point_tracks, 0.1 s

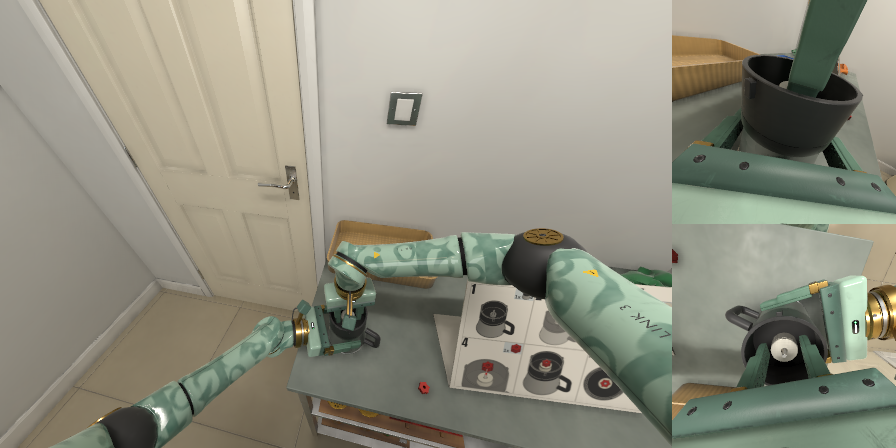R 31 235 597, 0 76 65, -99 11 -12, 43. L 38 276 634, 95 0 30, 24 62 -75, 94. Base. Head 3 40. Camera 669, 0 -77 -64
0: (348.8, 287.5, 0.519)
1: (359.1, 312.7, 0.601)
2: (335.1, 316.5, 0.593)
10: (305.3, 330.4, 0.597)
11: (355.3, 345.3, 0.591)
12: (343.3, 305.6, 0.677)
base: (0.000, 0.000, 0.000)
head: (0.054, 0.699)

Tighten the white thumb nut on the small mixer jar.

0: (348.7, 287.5, 0.519)
1: (356.3, 307.6, 0.612)
2: (337.7, 322.0, 0.582)
10: (305.3, 330.4, 0.597)
11: (354.7, 343.4, 0.595)
12: (343.7, 307.2, 0.673)
head: (0.056, 0.699)
